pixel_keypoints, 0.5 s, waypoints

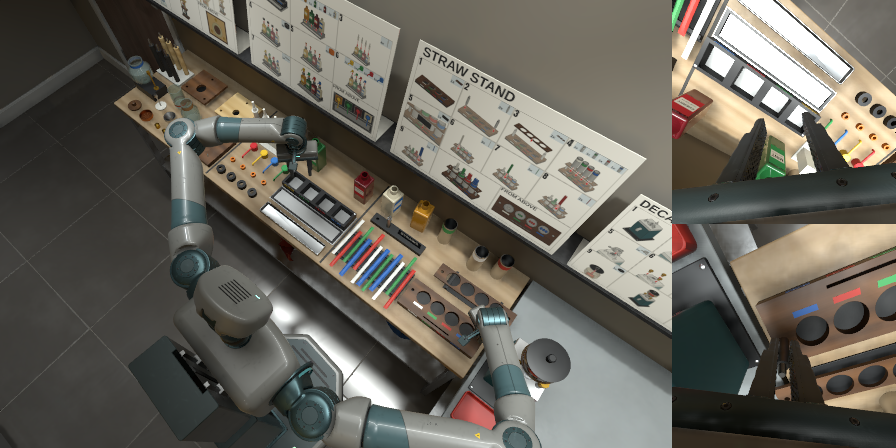R 465 365 1404, 17 40 90, -34 -83 44, 15. L -123 -181 1522, 1 36 93, -100 8 -3, 50. Base. Camera 1488, -2 -46 -89

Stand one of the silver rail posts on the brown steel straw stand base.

R647656498646678495638654502 L482415503475437506495439501 B500500500
